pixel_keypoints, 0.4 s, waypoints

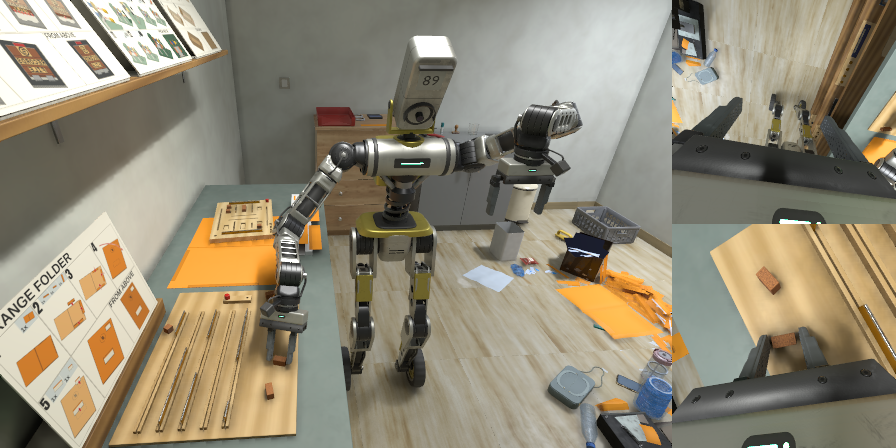R -141 334 910, -12 99 -2, -98 -11 17, 41. L 428 -36 868, -2 88 48, -100 2 -8, 110. Base. Camera 1603, 2 -88 -48

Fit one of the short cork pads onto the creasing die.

R449625500447697504439695496 L690405500 B500500500
